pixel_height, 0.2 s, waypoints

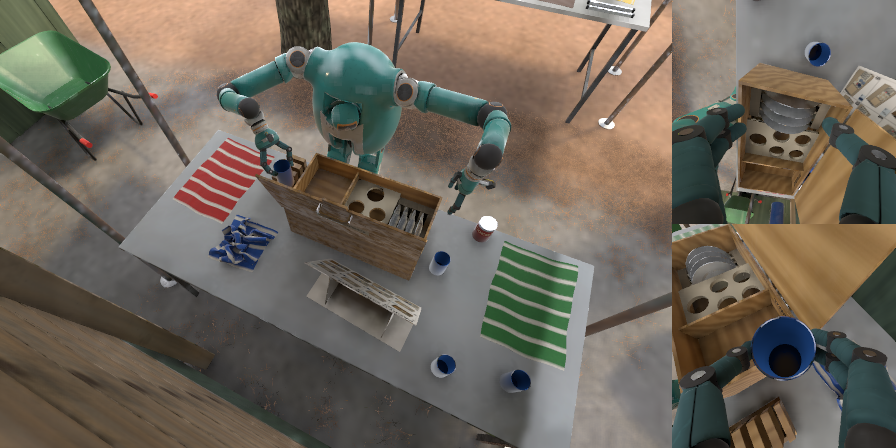R -236 1026 824, 42 71 -57, -80 -1 -60, 56, tips 0 -38 145, 12 35 146, -12 36 146. L 360 997 655, -15 99 7, -26 3 -96, 86, tips 0 52 146, 12 -51 147, -12 -51 146. Base. Camera 1382, -3 87 49, 100 3 0

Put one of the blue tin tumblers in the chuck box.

R292169357500501499486t500519496i500486497m500484497 L452197386500500500501t500500500i500499500m500500500 B500500500
